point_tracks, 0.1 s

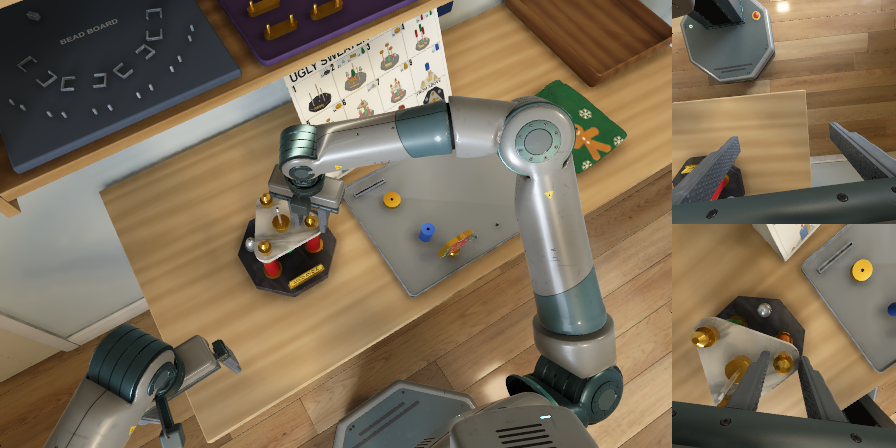R -51 -4 992, 1 42 91, 96 26 -13, 42. L -225 266 775, 1 42 91, -84 50 -22, 128. Base. Camera 1054, -1 -42 -91
0: (306.6, 193.3, 0.883)
1: (296.1, 217.1, 0.996)
2: (324.8, 224.8, 0.988)
10: (171.1, 378.8, 0.667)
11: (152.4, 415.9, 0.759)
12: (235.6, 362.5, 0.792)
base: (0.000, 0.000, 0.000)

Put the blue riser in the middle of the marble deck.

0: (309.4, 184.4, 0.886)
1: (298.2, 209.6, 0.999)
2: (326.8, 217.5, 0.991)
10: (171.1, 378.6, 0.667)
11: (152.3, 415.7, 0.759)
12: (235.5, 362.4, 0.792)
